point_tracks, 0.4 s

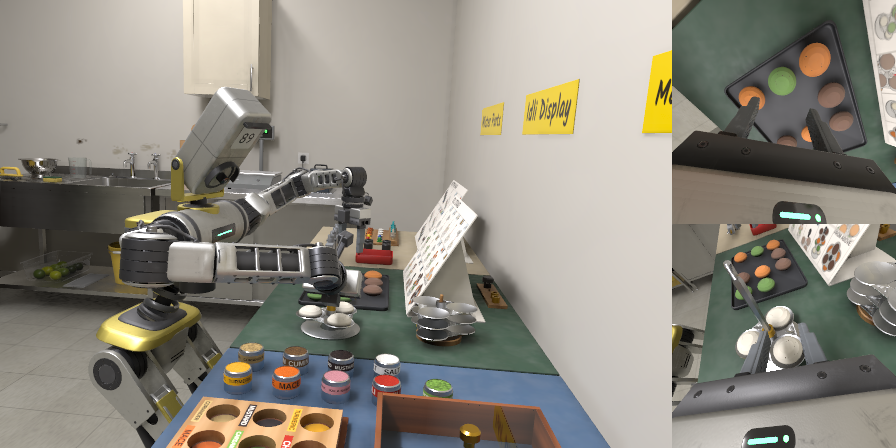R 13 150 1103, 18 36 91, 97 8 -23, 40. L 45 67 1542, -4 98 17, 65 16 -74, 66. Base. Camera 441, 4 -98 -17
0: (330.0, 278.2, 0.994)
1: (327.3, 291.2, 1.110)
2: (354.4, 294.3, 1.097)
10: (351.7, 205.9, 1.521)
11: (359.6, 248.1, 1.510)
12: (340.4, 242.6, 1.574)
base: (0.000, 0.000, 0.000)

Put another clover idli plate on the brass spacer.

0: (371.9, 271.8, 0.991)
1: (371.0, 287.6, 1.106)
2: (398.1, 291.7, 1.085)
10: (353.2, 220.5, 1.542)
11: (361.1, 262.2, 1.531)
12: (342.0, 256.3, 1.594)
